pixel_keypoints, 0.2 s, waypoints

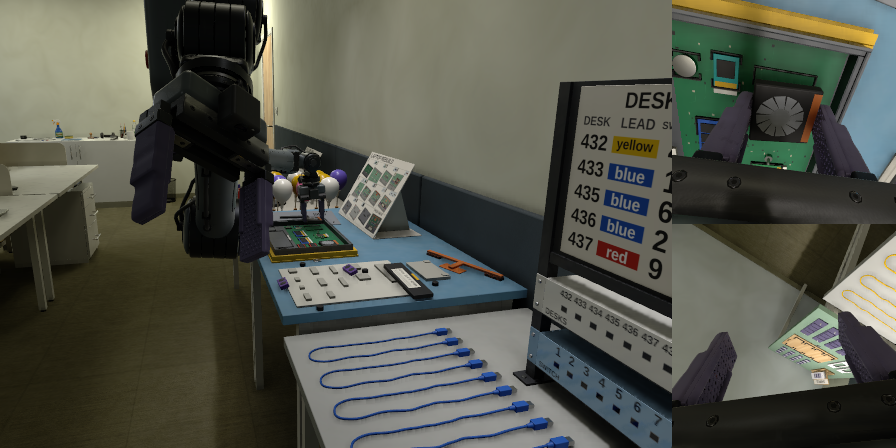R -103 2 394, 8 88 -46, 60 33 73, 94. L -84 -24 1821, 5 96 27, 96 -12 25, 55. Base. Camera 490, 1 -97 -25

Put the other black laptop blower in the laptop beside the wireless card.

R377329499 L474444501485490500468493502 B500500500
